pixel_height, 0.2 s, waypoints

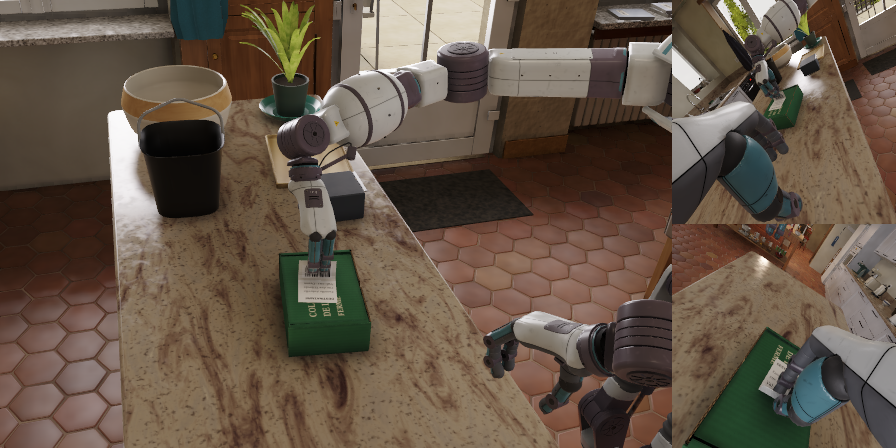R -6 828 1127, 0 100 2, 14 1 -99, 0, tips 22 46 153, 30 65 154, 6 63 153. L 304 739 723, -11 99 12, 62 16 -77, 60, tips 21 -18 153, 30 -98 155, 6 -98 154. Base. Camera 938, 2 55 84, 100 -3 0

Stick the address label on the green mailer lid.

R319271087522499503500t500498500i500502500m500503500 L525382199500500500501t500500500i500500500m500499500 B500500500
